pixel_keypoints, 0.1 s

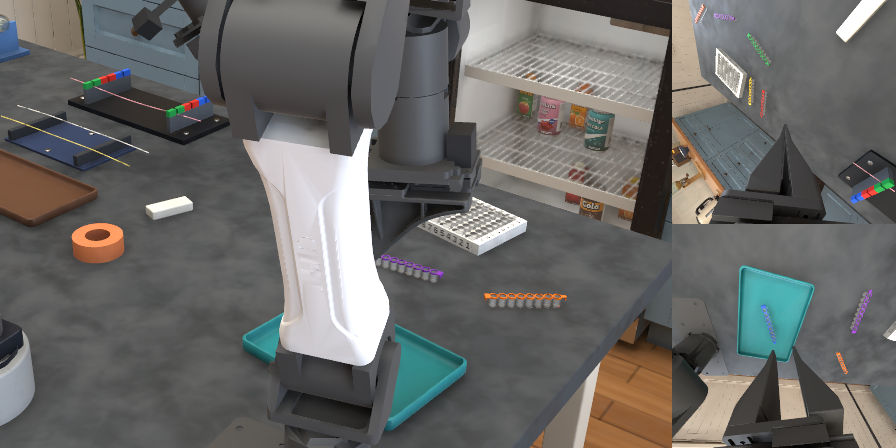R 26 20 832, 6 89 44, 27 -44 86, 22. L -118 -161 1143, 53 81 24, -73 29 62, 0. Camera 510, 4 -88 -47

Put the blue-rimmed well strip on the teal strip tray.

done
